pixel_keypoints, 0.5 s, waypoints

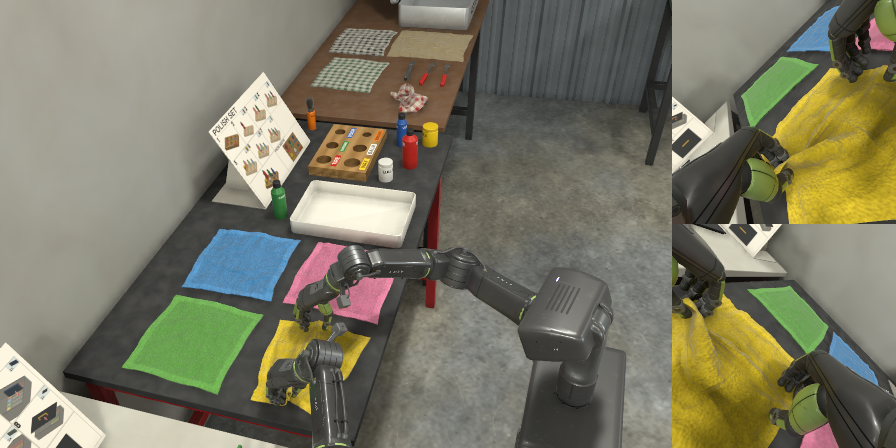R -51 252 1598, 6 79 61, -100 0 10, 31, tips 15 24 125, 21 71 126, 4 70 127, -13 67 124, -30 69 112. L -99 383 1457, 5 78 62, 88 26 -40, 2, tips 17 -45 121, 22 -62 125, 4 -61 125, -13 -56 122, -28 -58 109. Base. Camera 1206, -6 -79 -61

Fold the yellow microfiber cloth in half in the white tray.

R475602503496654502461653504t500481499i500517499m500519499r501522498l503521497 L451701502459754503453751501t502476487i498520492m501508497r500500500l500500500
